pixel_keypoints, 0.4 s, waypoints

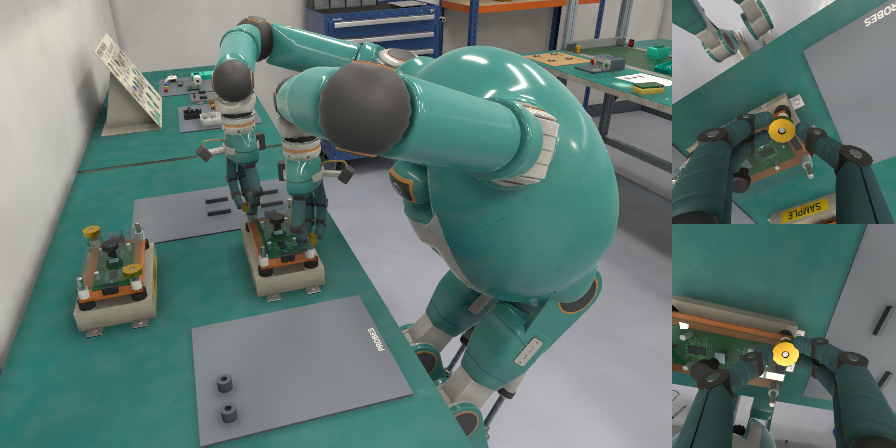R -170 -41 1068, 4 89 46, -52 -37 77, 22, tips 0 -20 146, 12 18 146, -12 20 147. L -46 20 938, 5 88 47, -27 46 -85, 25, tips 0 21 146, 12 -20 147, -12 -21 146. Base. Camera 1347, -5 -88 -46

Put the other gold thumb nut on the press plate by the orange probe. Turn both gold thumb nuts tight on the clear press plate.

R405378500415474496410460505t500496499i500505500m500505499 L467418500471521507473510493t500497499i500503499m500502499 B500500500
